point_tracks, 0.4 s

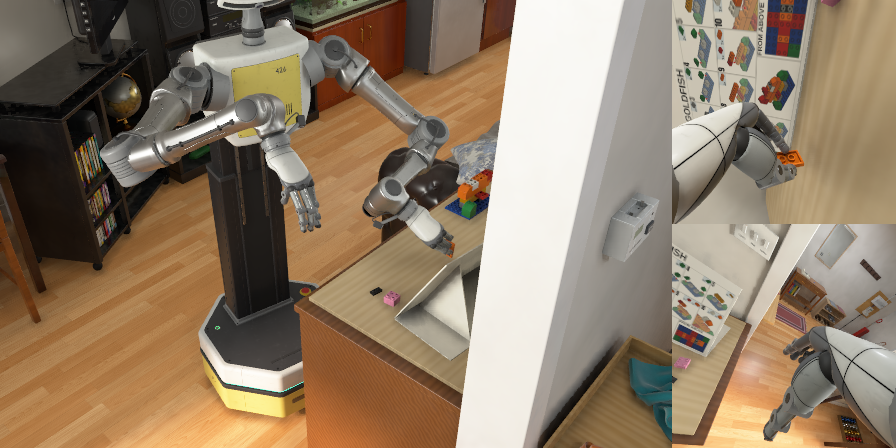R -80 -30 1506, 1 82 57, 53 48 -70, 104, tips 9 -10 133, 25 112 135, 7 113 135, -11 113 131. L 306 67 1873, 64 40 66, -45 -50 74, 11, tips 15 -30 134, 17 -66 136, 7 -48 68, -11 -47 60. Base. Camera 1187, -2 -82 -57
0: (296.8, 163.0, 1.438)
1: (286.0, 197.3, 1.550)
2: (313.3, 222.7, 1.463)
3: (0.009, -0.010, 0.133)
4: (0.025, 0.112, 0.135)
5: (0.007, 0.113, 0.135)
6: (-0.011, 0.113, 0.131)
10: (421.0, 229.8, 1.794)
11: (441.5, 244.0, 1.884)
12: (447.7, 249.8, 1.862)
13: (0.015, -0.030, 0.134)
14: (0.017, -0.066, 0.136)
15: (0.007, -0.048, 0.068)
16: (-0.011, -0.047, 0.060)
base: (0.000, 0.000, 0.000)

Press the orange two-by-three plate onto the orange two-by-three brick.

0: (297.0, 163.1, 1.438)
1: (286.2, 197.3, 1.550)
2: (313.5, 222.7, 1.463)
10: (420.2, 236.3, 1.807)
11: (442.0, 251.0, 1.893)
12: (446.0, 254.8, 1.878)
13: (0.015, -0.036, 0.133)
14: (0.018, -0.058, 0.133)
16: (-0.011, -0.046, 0.061)
